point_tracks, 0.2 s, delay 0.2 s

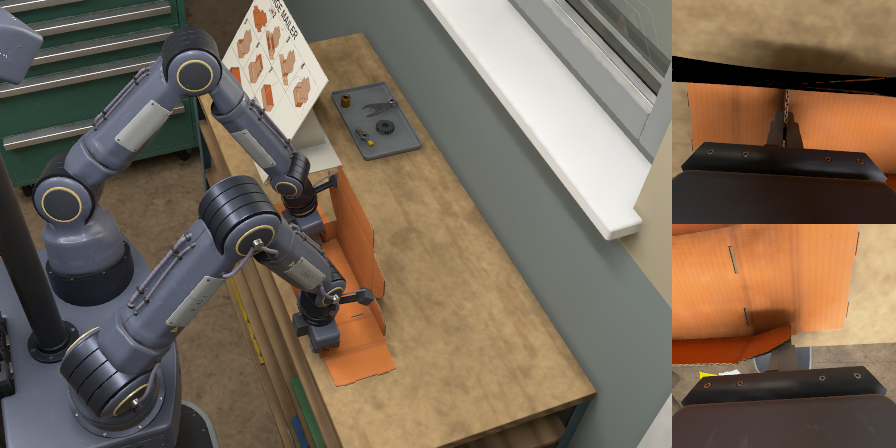R -38 232 1616, -5 61 79, 33 76 -56, 0. L -43 34 1804, 20 59 79, 34 71 -62, 3. Base. Camera 2210, 3 -66 -75
0: (317.5, 311.2, 1.520)
1: (313.6, 339.6, 1.621)
2: (316.9, 348.4, 1.610)
10: (301.7, 205.0, 1.710)
11: (316.4, 242.7, 1.797)
12: (313.0, 234.9, 1.811)
base: (0.000, 0.000, 0.000)

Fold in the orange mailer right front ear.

0: (334.9, 290.4, 1.560)
1: (326.3, 309.4, 1.670)
2: (329.5, 318.5, 1.661)
10: (303.0, 208.3, 1.716)
11: (317.6, 246.1, 1.803)
12: (314.0, 237.7, 1.818)
